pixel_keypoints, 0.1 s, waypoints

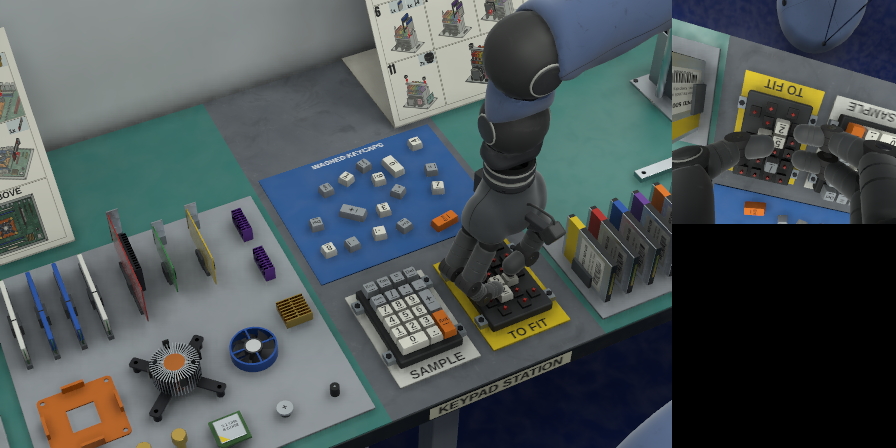R 204 70 1411, 4 70 72, -81 44 -39, 19, tips 0 -22 158, 15 19 160, -15 20 160. Camera 1964, -3 -70 -72

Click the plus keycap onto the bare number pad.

R637452515640542514622562514t500500500i500500500m500501500
